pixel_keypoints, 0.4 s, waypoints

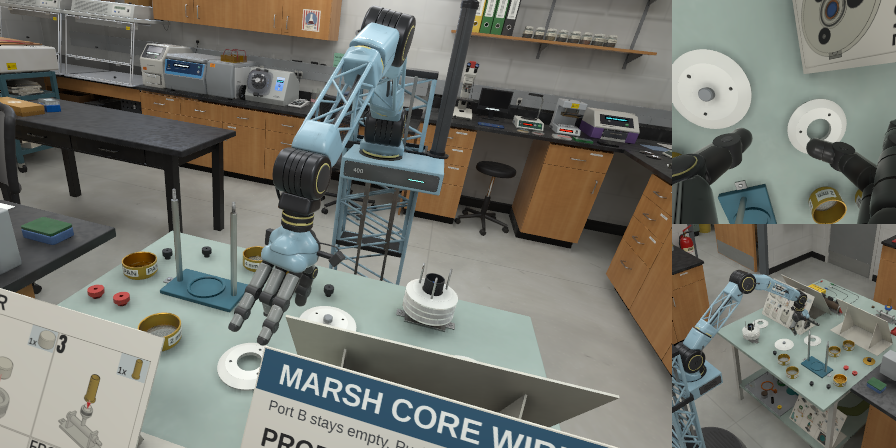R -97 168 814, -14 93 34, -46 24 -85, 62, tips 0 -50 175, 30 121 161, 0 35 162, -30 123 158. Base. Camera 619, 11 -90 -43

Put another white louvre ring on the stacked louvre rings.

R429577483435639488417665507t500513490i500503497m500494497 B500500500
